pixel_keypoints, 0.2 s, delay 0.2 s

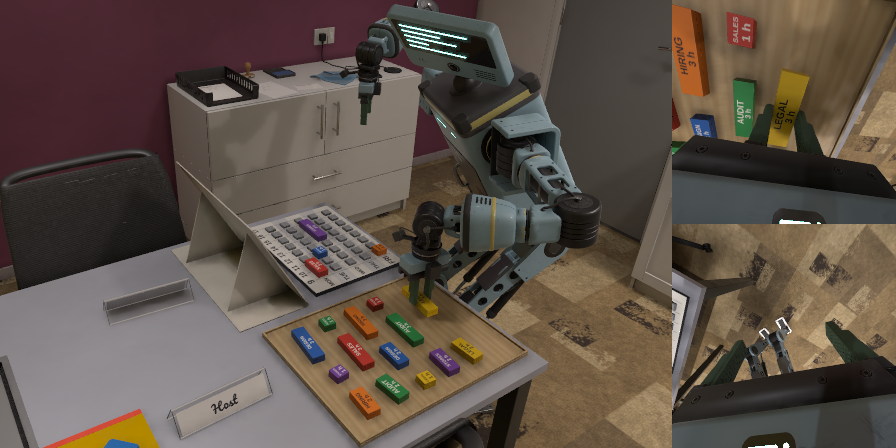R 101 -370 2097, -3 87 49, 16 -48 86, 110. L 202 174 1474, -3 87 49, 88 -22 43, 30. Base. Camera 945, 4 -87 -50

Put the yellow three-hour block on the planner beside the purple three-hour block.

R531285500 L558516542560575539547581542 B500500500
